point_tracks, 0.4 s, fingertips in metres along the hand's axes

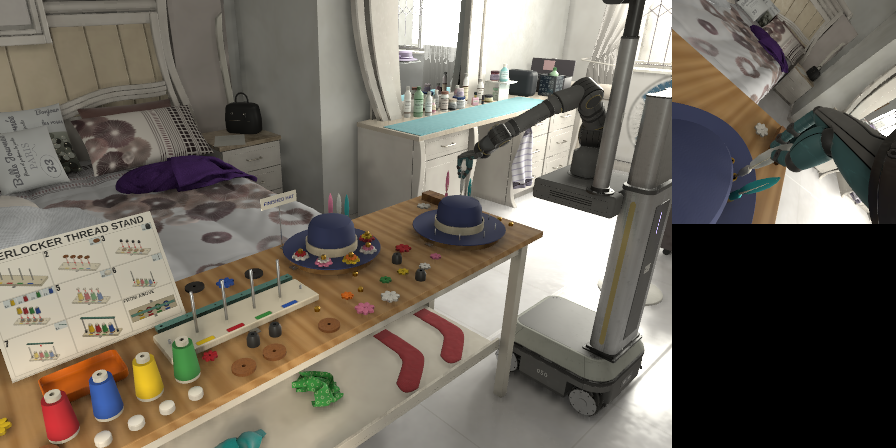R 465 -179 1865, -8 87 49, -57 -44 69, 0, tips 12 33 103, 19 43 105, 5 44 105. Base. Camera 784, -2 -91 -40
0: (468.2, 143.5, 1.807)
1: (463.3, 175.4, 1.858)
2: (459.3, 173.3, 1.872)
3 thumb: (0.012, 0.033, 0.103)
4 index: (0.019, 0.043, 0.105)
5 middle: (0.005, 0.044, 0.105)
base: (0.000, 0.000, 0.000)

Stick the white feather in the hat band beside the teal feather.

0: (468.0, 148.5, 1.813)
1: (463.0, 180.1, 1.865)
2: (459.0, 178.0, 1.879)
3 thumb: (0.013, 0.044, 0.099)
4 index: (0.018, 0.037, 0.103)
5 middle: (0.005, 0.039, 0.102)
